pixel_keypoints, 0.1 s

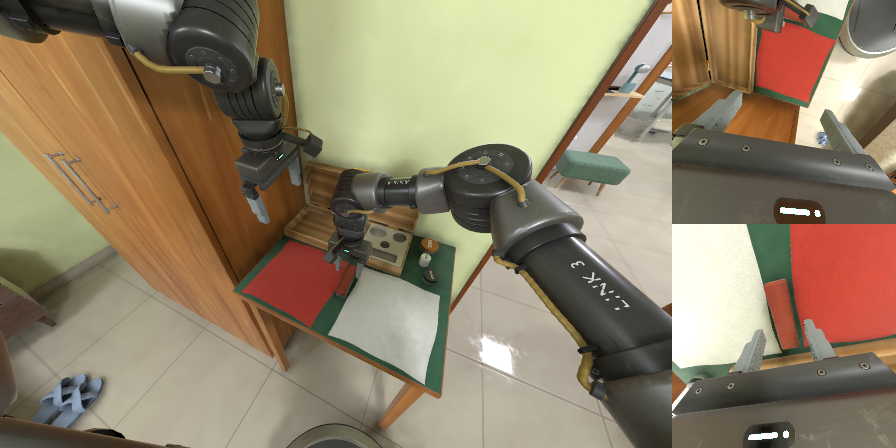R 37 137 672, 0 76 65, -91 -28 32, 54. L -116 -56 470, 1 61 79, -43 72 -55, 110. Base. Camera 616, 0 -75 -66

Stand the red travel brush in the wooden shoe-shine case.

R513528517523575516501562516 L429383500 B500500500
